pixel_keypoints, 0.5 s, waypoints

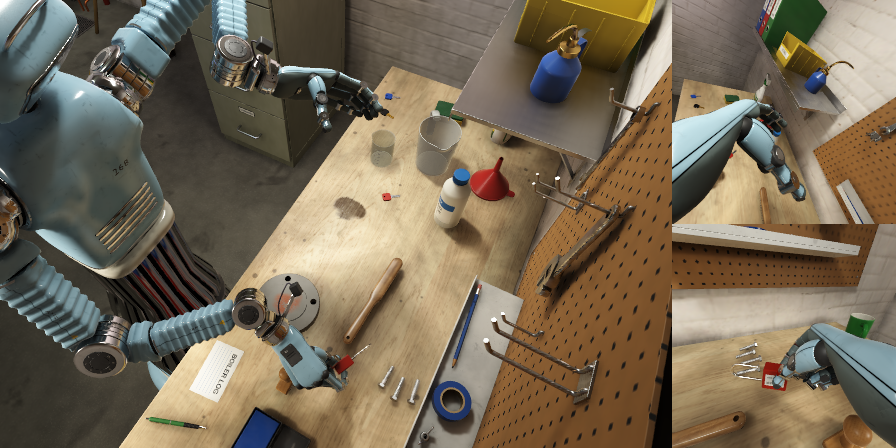R 7 315 1012, 51 18 84, 47 75 -45, 0, tips 18 70 126, 16 105 128, 7 69 78, -9 63 59, -22 62 52. L 30 -209 898, 53 84 -12, -73 38 -56, 108, tips 16 -23 126, 25 -155 127, 7 -155 127, -11 -156 122, -28 -156 103. Camera 2012, 0 -53 -85

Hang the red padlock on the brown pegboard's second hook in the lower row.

R465715406510682394513692397t499509498i502486496m500499497r499501499l500501499 L482265500
